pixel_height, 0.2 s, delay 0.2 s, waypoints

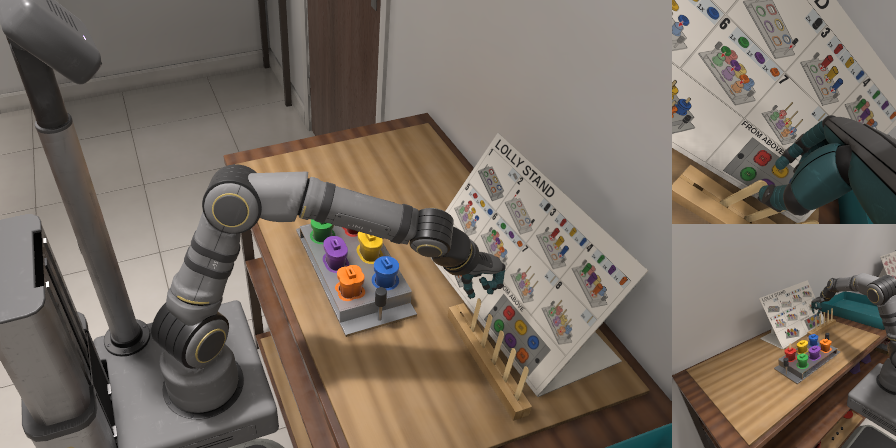R 259 900 810, 5 100 2, 97 -6 22, 12, tips 13 22 105, 12 57 106, 6 37 62. Base. Camera 1046, 0 67 74, 100 0 0

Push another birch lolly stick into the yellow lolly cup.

R480291143500500500498t500503500i500496500m500500500 B500499500
